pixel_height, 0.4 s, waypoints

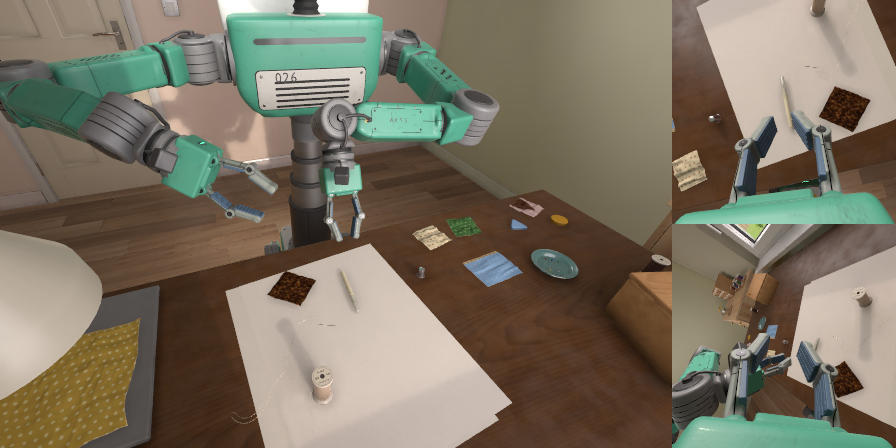R -105 261 399, 89 43 -17, -46 85 -26, 37. L 28 399 496, 13 88 -46, -96 0 -28, 22. Base. Camera 527, 1 60 80, 100 -2 0

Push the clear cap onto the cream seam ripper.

R261200266 L345232130500500500500 B500500500
